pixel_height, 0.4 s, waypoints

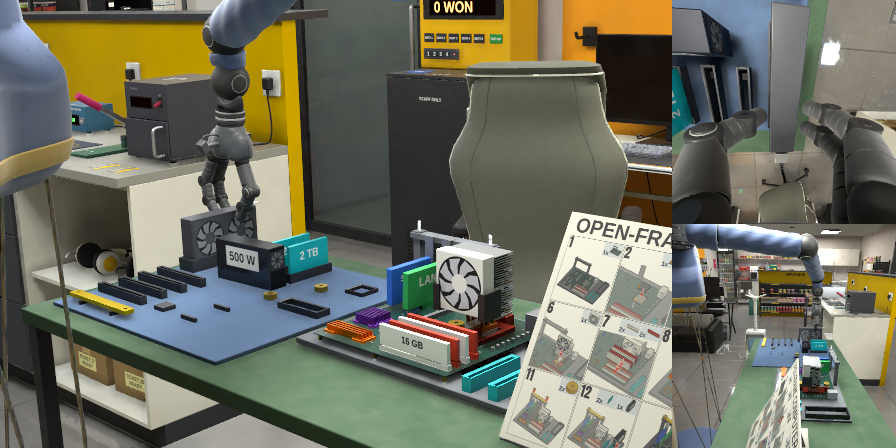R -235 464 2083, -7 100 7, -70 -10 71, 45, tips 0 -35 177, 15 33 178, -15 33 178. Base. Camera 577, -1 24 97, 100 4 0

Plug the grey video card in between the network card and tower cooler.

R230210109500500500499t500502500i500499500m500498500 B500500500
